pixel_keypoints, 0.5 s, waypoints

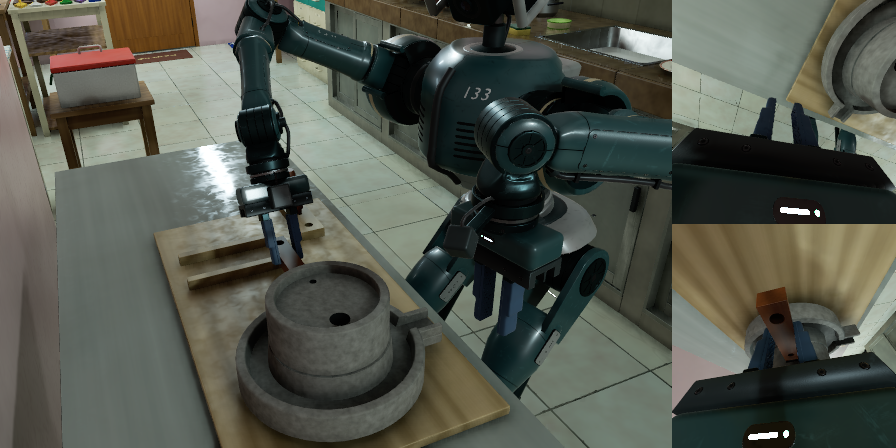R -80 49 975, 20 97 9, 91 -22 34, 27. L 176 101 664, 4 88 48, -56 -38 74, 23. Base. Camera 637, -3 -88 -48

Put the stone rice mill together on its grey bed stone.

R441446473451560478463556469 L667492500
